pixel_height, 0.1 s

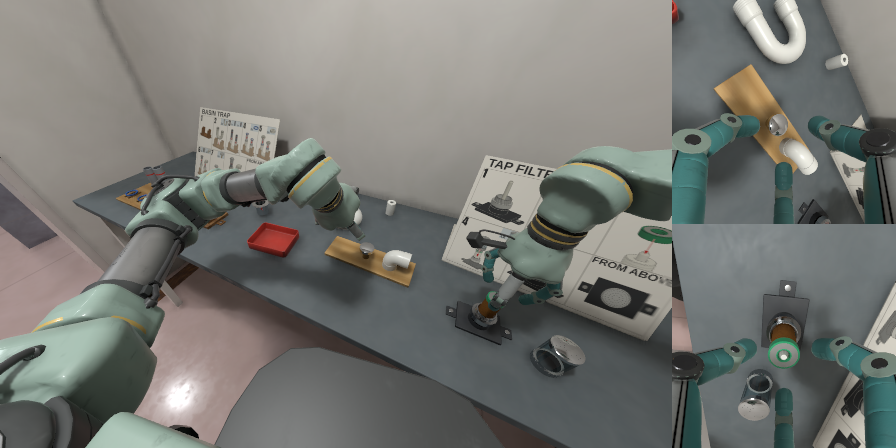R 323 382 245, 1 100 0, 77 -1 64, 57, tips 0 -36 146, 32 19 146, -31 18 146. L 29 334 407, 30 79 54, 39 -61 69, 51, tips 0 33 147, 29 -17 146, -29 -17 146. Base. Head 15 40. Camera 502, 0 65 76, 100 0 0

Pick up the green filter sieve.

R497296103500501501501i500500500m500500500 L348220168500500500501t500500500i500500500m499501500 B500500500
